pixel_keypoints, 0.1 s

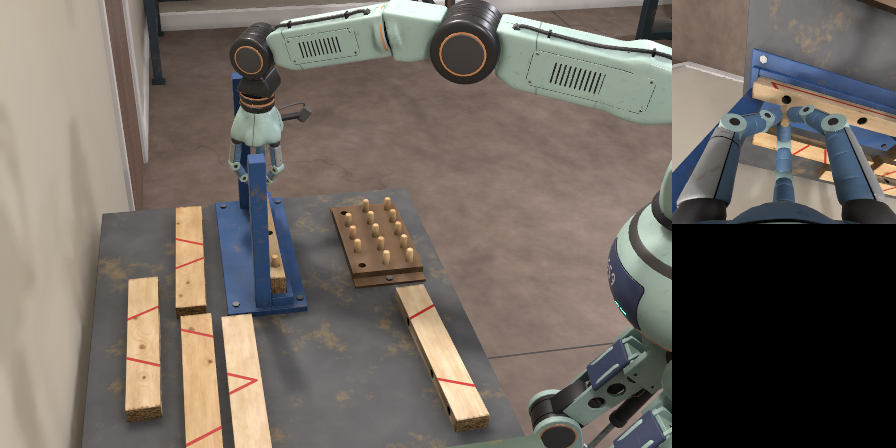R -143 -85 1512, -6 79 61, -8 61 -79, 6, tips 0 -10 145, 11 6 145, -9 5 145. Base. Camera 876, 1 -83 -56

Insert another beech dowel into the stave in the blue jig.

R423347502423427500422436504t500508496i488493494m511494494
